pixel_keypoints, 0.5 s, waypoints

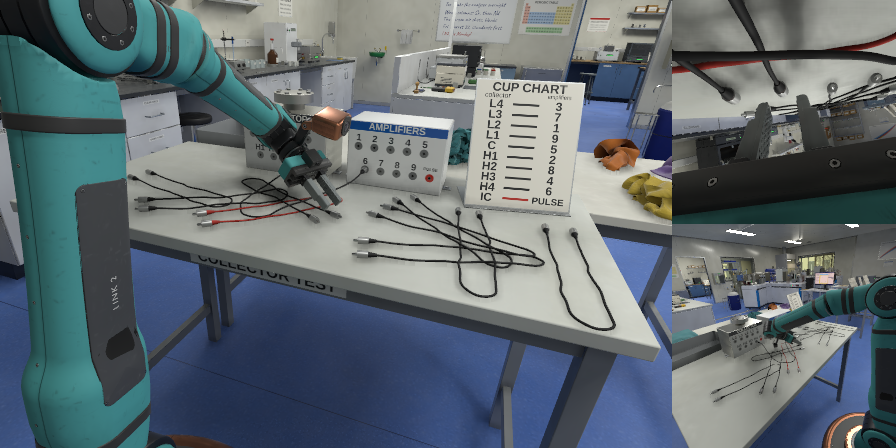R -13 -50 872, 58 78 -23, 67 -30 68, 27. Camera 364, 3 -90 -43

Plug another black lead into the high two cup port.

R465417504488482504502474504
